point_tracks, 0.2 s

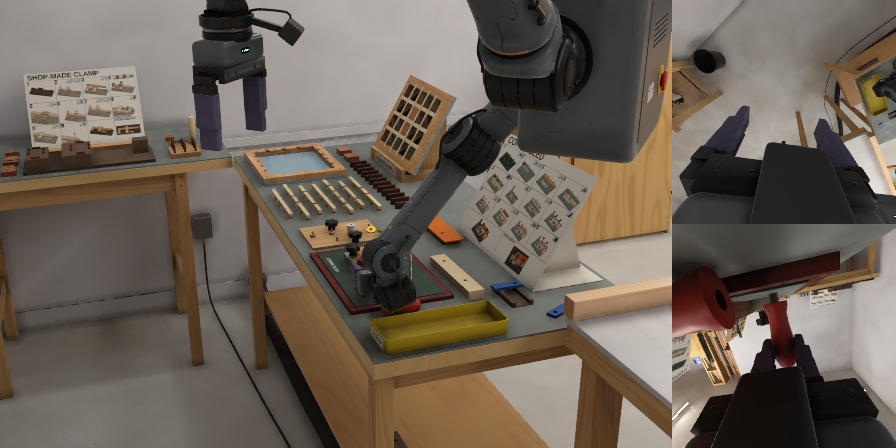R 64 103 1928, -28 -18 94, -96 12 -26, 30. L -135 -124 1120, 2 93 36, 46 -33 82, 94. Base. Camera 883, -2 -93 -36
0: (380.4, 281.0, 1.815)
1: (373.4, 266.8, 1.935)
2: (352.6, 269.8, 1.922)
10: (227.0, 38.2, 1.077)
11: (256.6, 119.7, 1.167)
12: (208.1, 140.6, 1.074)
base: (0.000, 0.000, 0.000)

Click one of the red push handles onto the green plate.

0: (380.4, 285.5, 1.819)
1: (367.2, 272.1, 1.935)
2: (358.9, 273.3, 1.930)
10: (227.1, 38.1, 1.077)
11: (256.7, 119.6, 1.167)
12: (208.3, 140.5, 1.074)
